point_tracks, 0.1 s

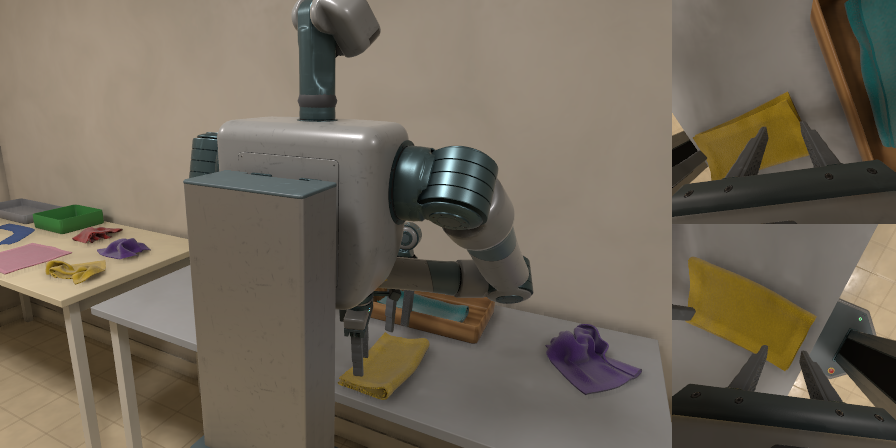R 62 340 1195, 5 92 39, -23 39 -89, 59. L 175 286 1379, -9 98 18, 71 -7 70, 60. Base. Camera 1532, 1 -96 -28
0: (358.5, 319.7, 1.149)
1: (362.8, 350.7, 1.231)
2: (356.9, 371.2, 1.160)
10: (401.0, 283.1, 1.357)
11: (405.0, 320.4, 1.407)
12: (387.5, 326.4, 1.351)
base: (0.000, 0.000, 0.000)

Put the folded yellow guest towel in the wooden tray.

0: (361.5, 321.3, 1.143)
1: (368.7, 352.4, 1.223)
2: (357.8, 372.5, 1.156)
10: (404.6, 283.9, 1.355)
11: (406.9, 321.2, 1.405)
12: (392.6, 328.0, 1.343)
